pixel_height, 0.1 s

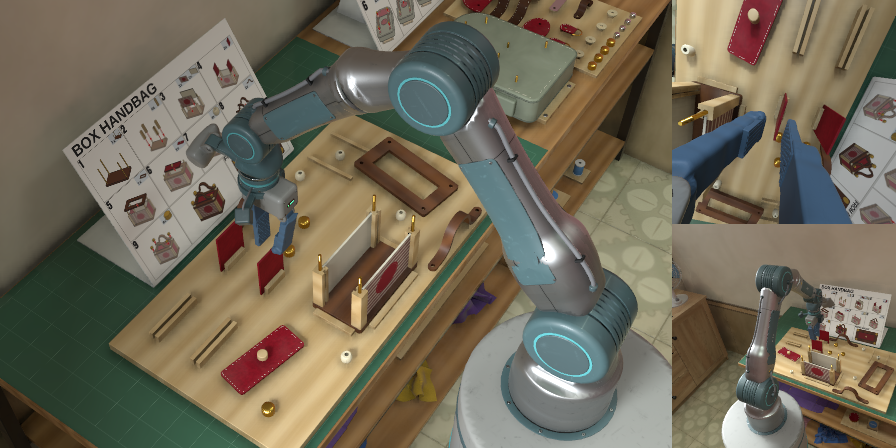R -120 1261 1039, 0 100 0, -82 0 57, 24. Camera 1404, 0 76 65, 100 0 0

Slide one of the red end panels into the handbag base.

R264237140500500501500
